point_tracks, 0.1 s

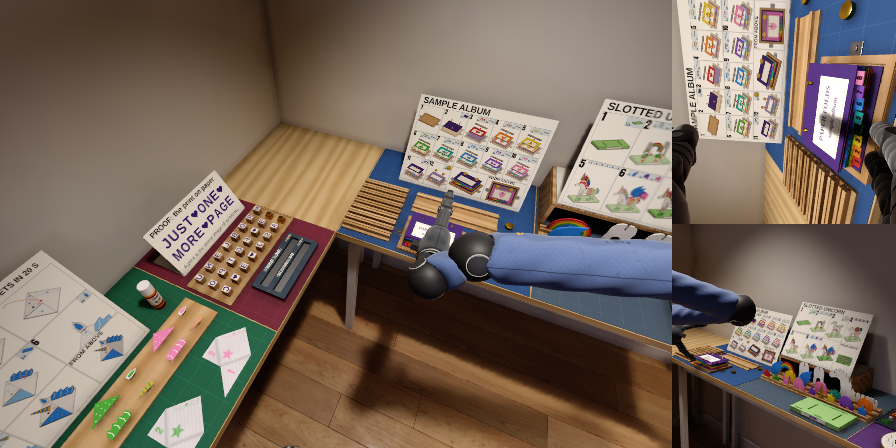R 266 12 846, 35 -35 87, -17 89 43, 152, tips 0 -91 177, 15 89 179, -15 89 179. Base. Camera 1588, 0 -66 -75
0: (432.9, 246.7, 0.742)
1: (447.5, 197.2, 0.810)
2: (427.4, 255.4, 0.883)
3: (0.000, -0.091, 0.177)
4: (0.015, 0.089, 0.179)
5: (-0.015, 0.089, 0.179)
base: (0.000, 0.000, 0.000)

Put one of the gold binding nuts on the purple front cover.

0: (432.8, 246.7, 0.743)
1: (447.4, 197.2, 0.810)
2: (427.3, 255.4, 0.884)
3: (0.000, -0.088, 0.176)
4: (0.015, 0.086, 0.178)
5: (-0.015, 0.086, 0.178)
